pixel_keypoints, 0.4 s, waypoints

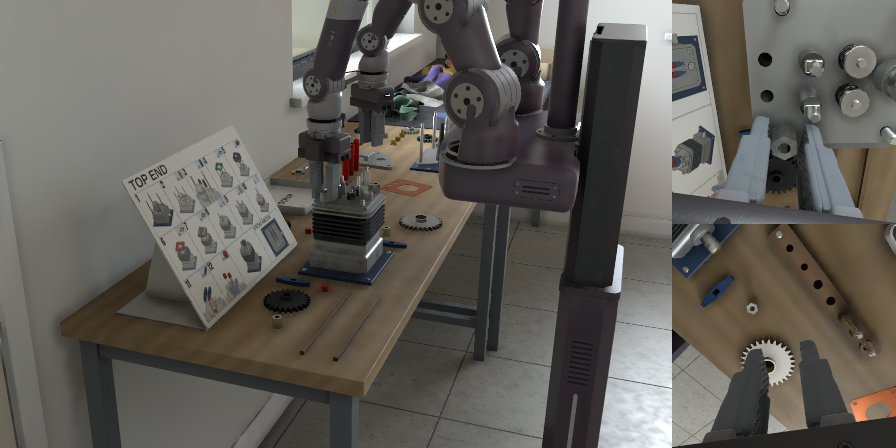R 81 -193 1801, 0 93 36, -64 -28 71, 27. L -23 -63 1601, 0 93 36, 85 18 -49, 25. Base. Camera 694, 0 -93 -36

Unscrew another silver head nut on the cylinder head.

R535294500 L487366500489457494487446506 B500500500
